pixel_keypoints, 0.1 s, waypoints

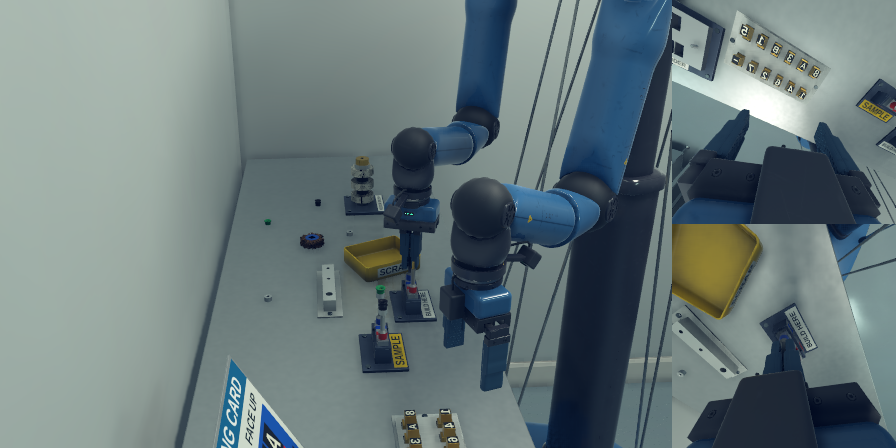R 141 69 1386, 2 91 42, 95 11 -28, 7. L 185 182 995, 2 91 42, -33 -39 86, 94. Base. Camera 735, -2 -91 -42

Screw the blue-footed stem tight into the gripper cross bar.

R575467500564553500582555500 L638584500 B500500500
